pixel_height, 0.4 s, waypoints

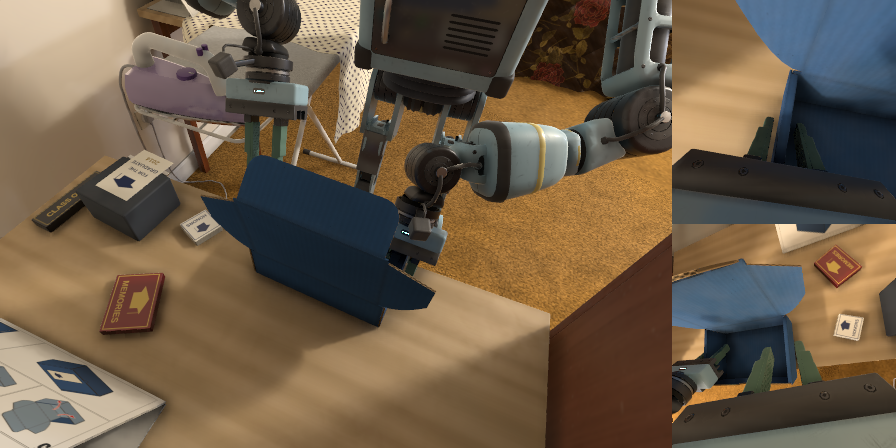R -93 391 428, -6 84 -54, -94 14 32, 30. L 111 536 296, -23 80 -55, -90 4 44, 30. Base. Camera 565, 3 78 63, 100 -4 0

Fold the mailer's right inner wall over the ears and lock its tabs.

R243173162503487504540 L393276054499500500500 B500500500
